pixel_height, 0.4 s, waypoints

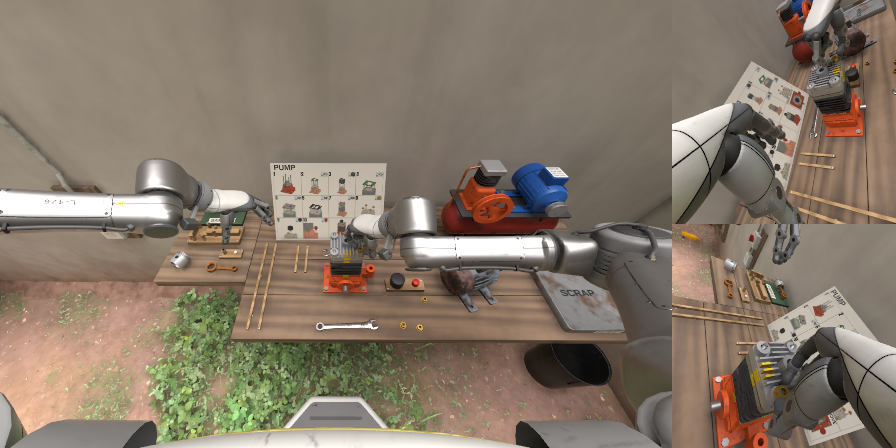R 68 562 395, 0 100 2, -73 -1 68, 9, tips 17 34 122, 19 69 123, 7 48 69, -11 47 60. L -234 501 415, 0 100 0, -79 0 -62, 104, tips 9 10 133, 25 -111 135, 7 -113 136, -11 -113 132. Base. Head 0 49. Camera 782, 0 75 66, 100 0 0

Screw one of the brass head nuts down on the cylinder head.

R359248219500413500501t500499500i499501500m499499511r500497510 L247229280500501500499t500499500i500499500m500500500r500500500 B500501500
